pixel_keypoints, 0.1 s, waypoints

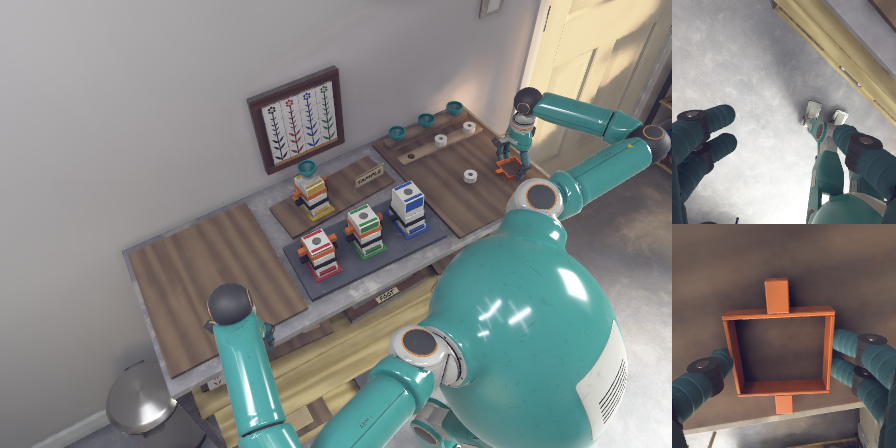R 526 -175 1503, 9 63 77, -34 -71 62, 66, tips 0 -44 145, 12 40 147, -12 40 146. L -155 281 1002, 8 64 77, 40 -73 56, 70, tips 0 45 145, 12 -43 147, -12 -43 147. Base. Camera 1117, -8 -64 -77

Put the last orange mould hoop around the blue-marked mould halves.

R681364500681422503667400497t500526495i500479497m500479497 L409667500434677501410741498t500501500i500500500m500500500 B500500500
